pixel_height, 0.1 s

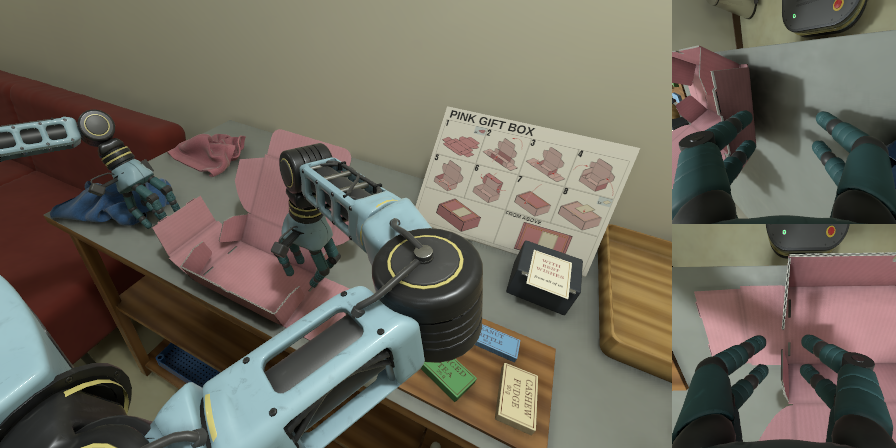R -29 517 499, 0 100 0, -88 0 48, 36, tips 18 -26 131, 19 26 131, -19 26 131, -19 -26 131. L -374 546 680, 52 81 -28, -71 59 38, 66, tips 19 41 131, 19 -41 131, -19 -40 131, -19 41 131. Base. Camera 614, 3 63 78, 100 -5 0

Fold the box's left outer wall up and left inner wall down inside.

R306270093503500498498t500503500i500497500m500498500r500502500 L160214067t500500500i500500500m500500500r500500500 B500500500
